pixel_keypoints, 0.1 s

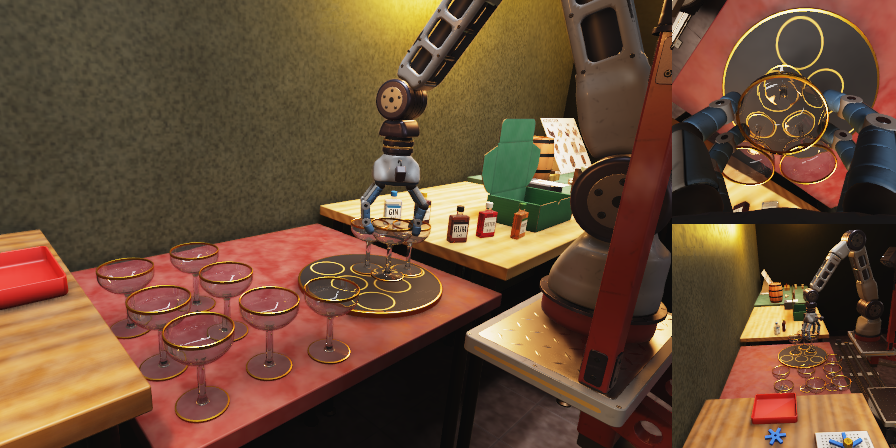R 115 4 907, -5 96 28, -100 -5 0, 75, tips 19 -47 147, 18 44 147, -18 44 147, -18 -46 147. Camera 412, 5 -96 -28

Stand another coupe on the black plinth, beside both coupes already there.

R564425514577510513540508513t500511500i500479497m500479497r500524497
